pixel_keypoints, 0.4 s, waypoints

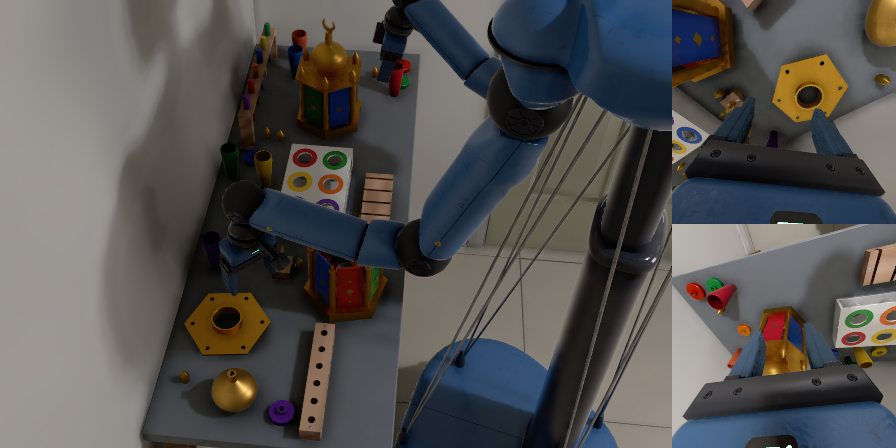R 113 -362 1961, -17 54 83, -14 82 -56, 54. L -165 101 1646, -2 62 78, -80 45 -39, 78. Base. Camera 1404, 0 -68 -73

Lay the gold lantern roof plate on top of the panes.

L387571526368640525410605525 B500500500
